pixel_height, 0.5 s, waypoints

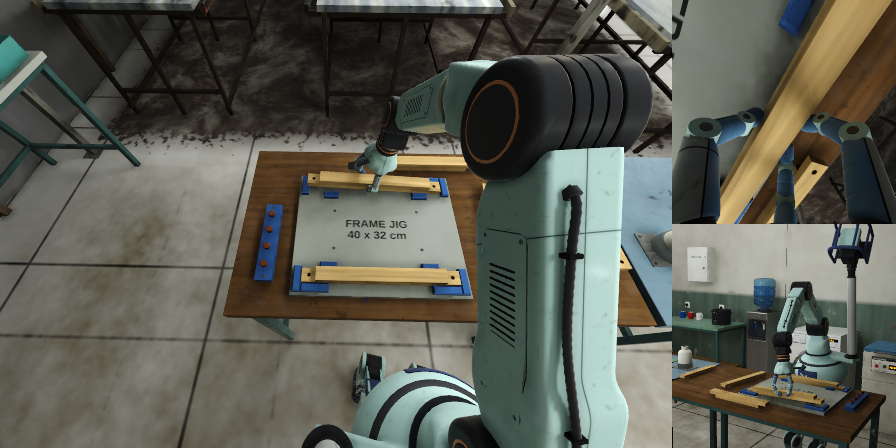R 101 618 498, -17 98 13, 3 -13 99, 39, tips 0 -33 147, 19 15 144, -20 15 144. Base. Camera 669, 0 88 48, 100 0 0

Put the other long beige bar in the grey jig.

R371179044500500496484t500510497i498495499m503495498 B500500500
